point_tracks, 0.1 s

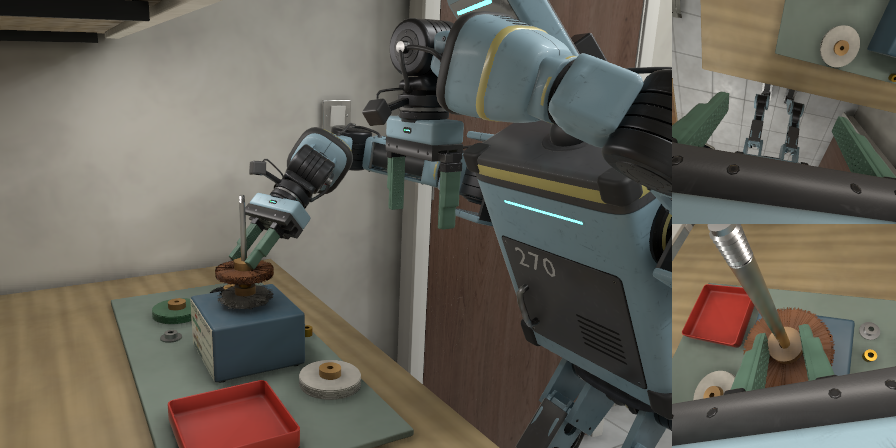R -155 58 1017, -52 76 -39, -74 -18 65, 32. L 113 -20 801, -1 97 25, -44 -23 87, 110. Base. Camera 507, 1 -97 -25
0: (282.9, 204.0, 1.063)
1: (254.0, 260.1, 1.000)
2: (234.2, 253.4, 1.034)
10: (422.6, 118.0, 0.771)
11: (393.4, 199.0, 0.857)
12: (448.0, 219.1, 0.744)
base: (0.000, 0.000, 0.000)

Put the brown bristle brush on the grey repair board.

0: (282.7, 193.0, 1.058)
1: (251.8, 248.0, 0.998)
2: (235.6, 242.9, 1.026)
10: (422.4, 117.8, 0.771)
11: (393.3, 198.9, 0.857)
12: (447.7, 218.9, 0.744)
